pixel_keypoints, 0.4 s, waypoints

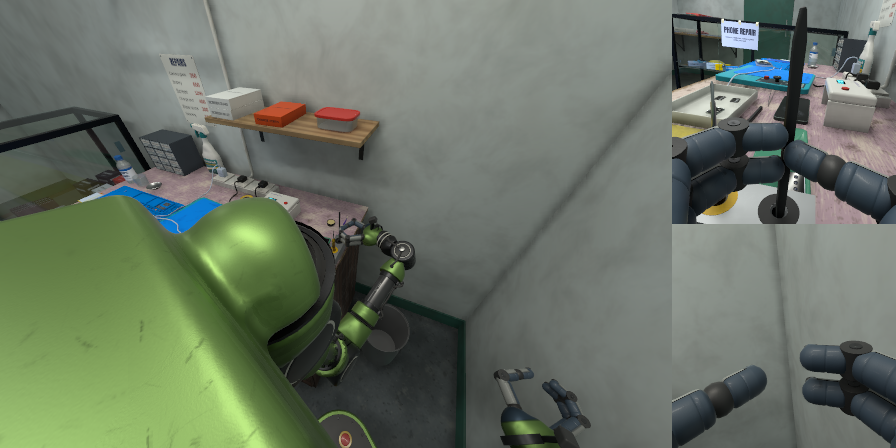R 404 300 443, 61 -57 54, 79 41 -46, 20, tips 0 -19 129, 12 18 131, -12 18 131. L 12 20 796, -97 -15 19, 25 -65 72, 0, tips 0 9 129, 12 -7 130, -12 -6 130. Base. Head 59 41. Camera 1280, 0 -75 -66

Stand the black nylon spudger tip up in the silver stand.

R693824500692715497712733503t500500500i500500500m500500500 L536519511t500496498i500501500m500502500 B500500500
